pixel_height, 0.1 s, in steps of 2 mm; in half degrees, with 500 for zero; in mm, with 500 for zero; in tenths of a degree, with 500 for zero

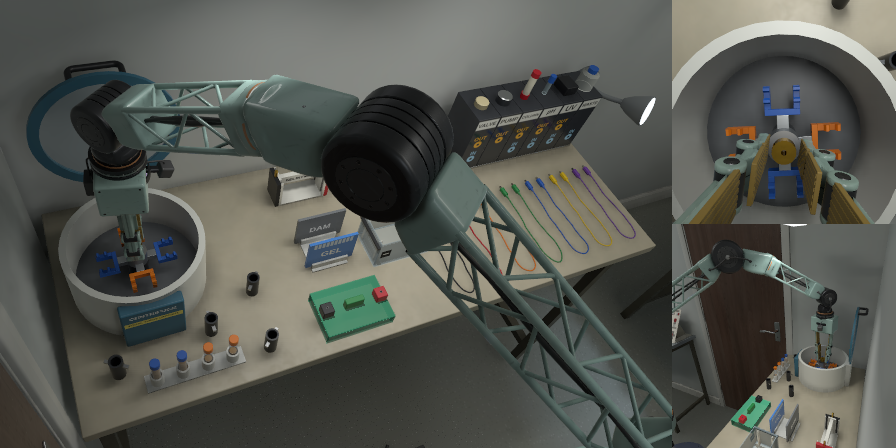R -237 1009 668, 0 100 0, 22 0 -98, 36. Base. Camera 1997, 13 79 60, 99 -16 0

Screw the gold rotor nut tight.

R133241494500458500501 B500500500
